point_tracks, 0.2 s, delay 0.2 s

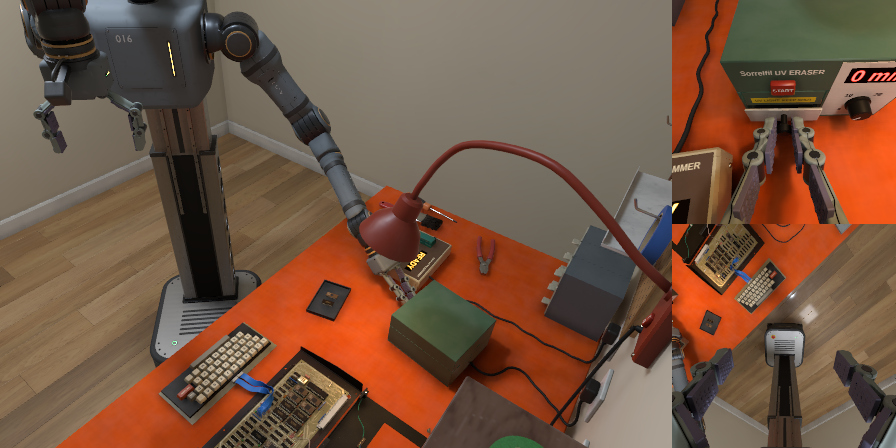R -368 -118 732, -4 78 63, -99 5 -13, 106. L 191 196 1223, 53 85 -3, -71 42 -57, 16. Camera 1704, 4 -78 -62
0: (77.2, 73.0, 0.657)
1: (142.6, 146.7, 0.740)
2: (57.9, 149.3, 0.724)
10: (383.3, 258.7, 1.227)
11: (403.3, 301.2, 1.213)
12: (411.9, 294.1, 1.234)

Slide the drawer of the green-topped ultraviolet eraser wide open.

0: (76.7, 72.1, 0.657)
1: (142.1, 145.9, 0.740)
2: (57.5, 148.5, 0.724)
10: (363.5, 244.9, 1.264)
11: (384.7, 284.5, 1.255)
12: (389.5, 280.7, 1.266)
